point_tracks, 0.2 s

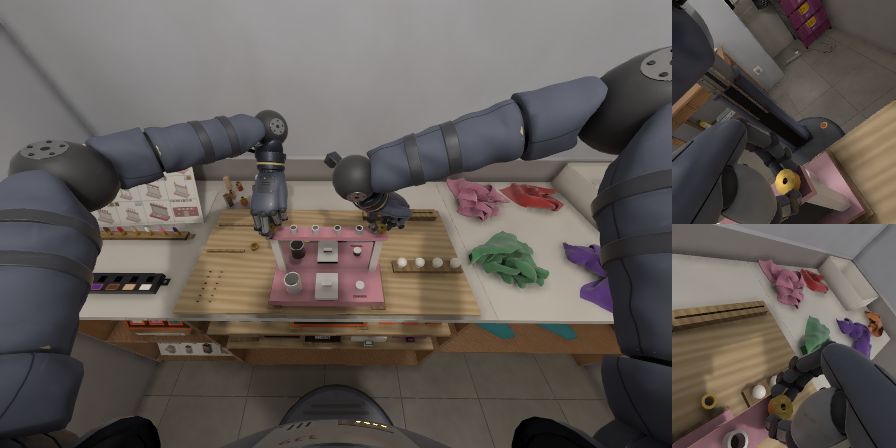R 111 7 548, 0 67 75, 85 -39 35, 18, tips 15 30 124, 24 62 125, 6 64 125, -10 43 56, -22 42 51. L -161 6 550, -1 67 74, 6 -74 67, 18, tips 15 -31 124, 23 -63 125, 7 -65 124, -10 -43 56, -22 -42 51. Base. Head 0 48. Camera 1456, 0 -67 -74
0: (389.2, 187.3, 0.459)
1: (374.1, 228.8, 0.542)
2: (386.1, 222.8, 0.555)
3: (0.015, 0.030, 0.124)
4: (0.024, 0.062, 0.125)
5: (0.006, 0.064, 0.125)
6: (-0.010, 0.043, 0.056)
7: (-0.022, 0.042, 0.051)
10: (257.1, 186.8, 0.461)
11: (271.3, 219.8, 0.562)
12: (267.5, 231.2, 0.537)
13: (0.015, -0.031, 0.124)
14: (0.023, -0.063, 0.125)
15: (0.007, -0.065, 0.124)
16: (-0.010, -0.043, 0.056)
17: (-0.022, -0.042, 0.051)
base: (0.000, 0.000, 0.000)
head: (0.001, 0.837)

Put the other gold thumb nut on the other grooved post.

0: (389.6, 187.7, 0.460)
1: (374.1, 229.5, 0.542)
2: (386.7, 222.6, 0.557)
3: (0.015, 0.028, 0.124)
4: (0.024, 0.064, 0.125)
5: (0.006, 0.066, 0.125)
6: (-0.011, 0.042, 0.056)
7: (-0.021, 0.041, 0.051)
10: (257.3, 187.2, 0.462)
11: (271.3, 219.6, 0.565)
12: (267.7, 232.0, 0.537)
13: (0.015, -0.029, 0.124)
14: (0.023, -0.065, 0.125)
15: (0.007, -0.067, 0.124)
16: (-0.010, -0.043, 0.055)
17: (-0.021, -0.041, 0.051)
